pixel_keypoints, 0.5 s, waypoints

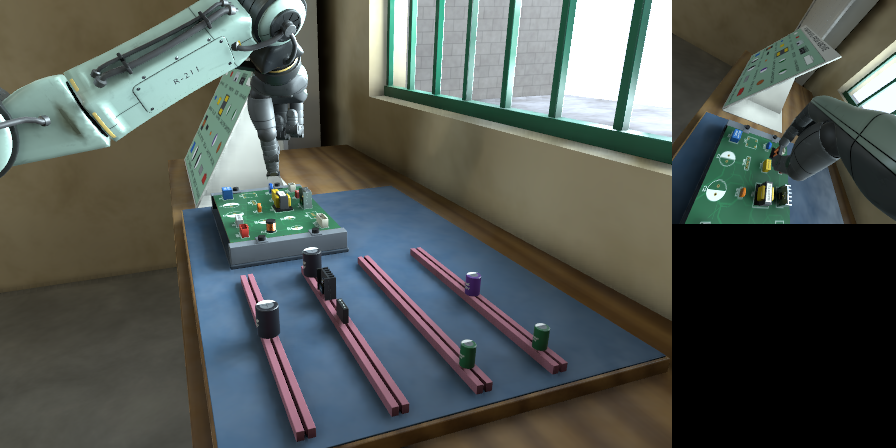R -99 -101 789, 1 89 45, -3 -45 89, 7, tips 20 39 148, 21 76 150, 8 53 78, -14 51 69. Base. Camera 291, -2 -94 -35

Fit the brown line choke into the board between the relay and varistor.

R410320540413431542413425533t501506498i501494499m500500500r500499501
